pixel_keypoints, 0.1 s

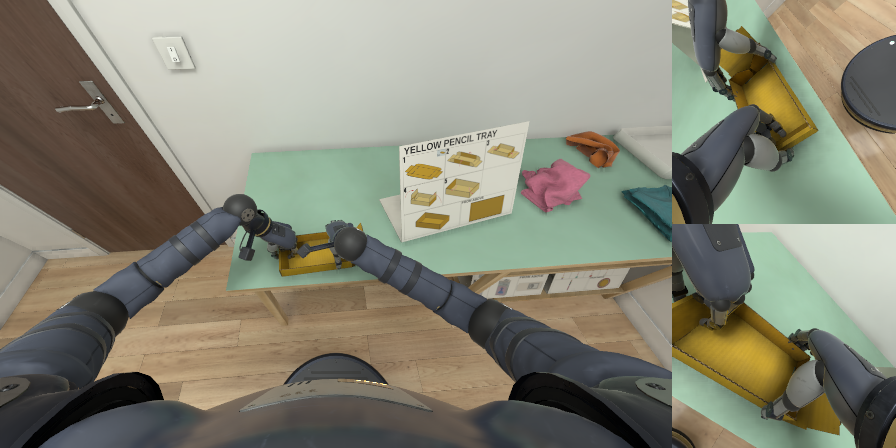R -4 73 729, 0 57 82, -21 -80 56, 96, tips 16 -12 122, 21 110 121, 4 108 125, -12 111 118, -28 105 101. L -166 96 724, -25 58 77, -96 -3 -29, 7, tips 15 -37 124, 15 -74 125, 6 -44 75, -10 -40 66, -22 -39 60. Base. Head 0 55. Camera 674, 0 -57 -82

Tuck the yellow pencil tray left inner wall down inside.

R497502505502559508494514501t498514501i500483505m500480502r500500500l500500500 L448513501441546502447546499t500496500i500500500m500500500r500500500l500500500 B500500500 E499500
